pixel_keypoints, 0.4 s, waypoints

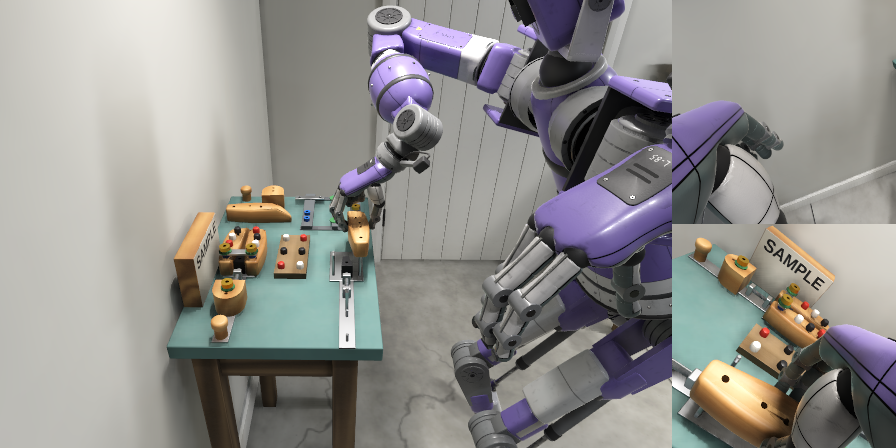R 45 -1 931, 0 85 53, -100 0 0, 36, tips 15 21 124, 24 72 125, 6 72 125, -10 43 56. L 171 67 353, 0 85 52, 99 -9 14, 96, tips 15 12 123, 21 -106 124, 4 -106 125, -13 -107 122. Base. Camera 573, 0 -85 -52

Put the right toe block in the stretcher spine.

R523419501531500501510500501t502524492i499487497m500487496r500500500 L769416500 B500500500
